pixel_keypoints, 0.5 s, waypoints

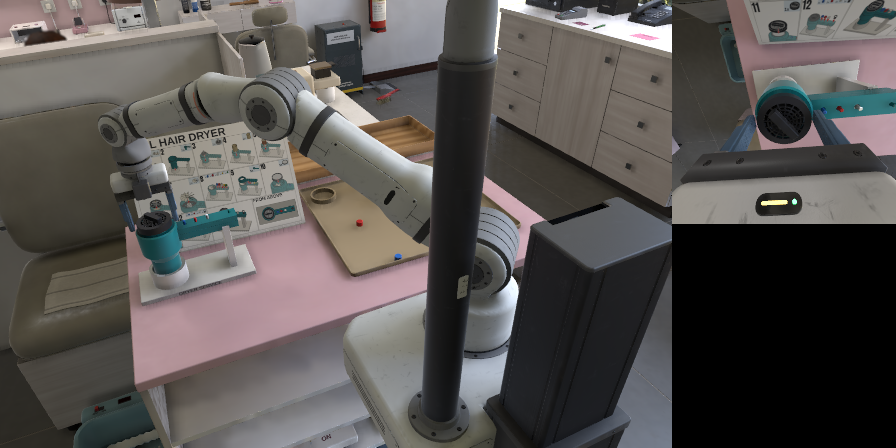R -407 -9 1115, 7 83 56, 93 -25 26, 83. Base. Camera 771, -6 -83 -56

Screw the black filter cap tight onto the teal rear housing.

R302421501306512474328474525 B501500500
